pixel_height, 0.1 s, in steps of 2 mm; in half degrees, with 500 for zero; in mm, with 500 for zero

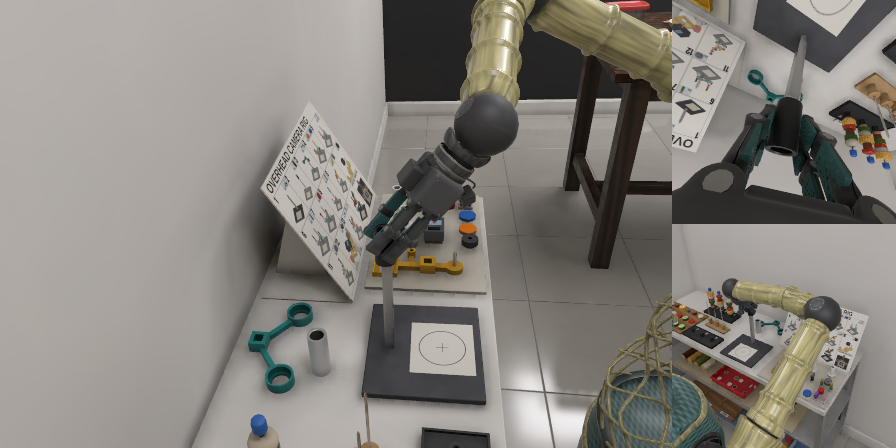R 35 503 709, -64 77 -4, 6 0 -100, 33. Camera 1529, -4 55 83, 100 8 0

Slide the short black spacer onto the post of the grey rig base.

R383248505501500499490
